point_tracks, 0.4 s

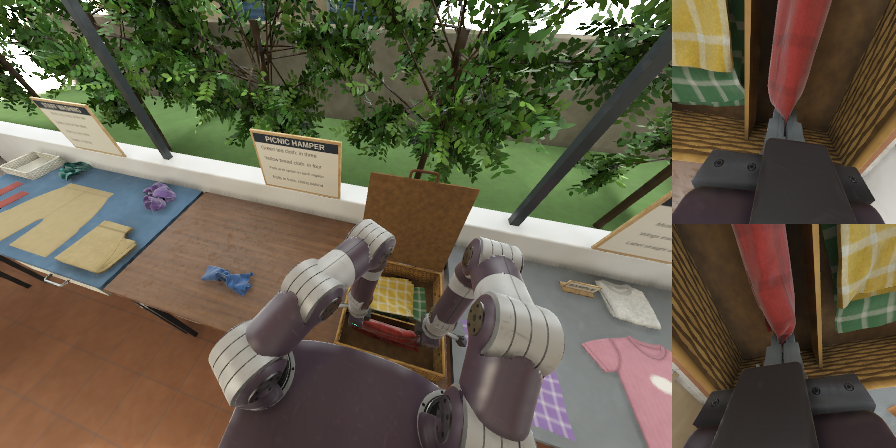R 314 423 821, 1 67 74, 28 -71 64, 6. L 77 375 865, 0 67 74, -28 72 -64, 7. Base. Head 15 48. Camera 960, 0 -67 -74
0: (430.9, 328.0, 0.731)
1: (420.5, 342.3, 0.812)
2: (420.8, 334.8, 0.829)
10: (357.1, 308.3, 0.775)
11: (354.2, 323.7, 0.856)
12: (355.7, 316.9, 0.873)
base: (0.000, 0.000, 0.000)
head: (0.262, 0.839)

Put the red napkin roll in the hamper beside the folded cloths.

0: (429.9, 332.5, 0.732)
1: (419.6, 349.3, 0.805)
2: (419.8, 341.8, 0.824)
10: (356.3, 312.0, 0.777)
11: (353.0, 329.6, 0.850)
12: (354.5, 323.0, 0.868)
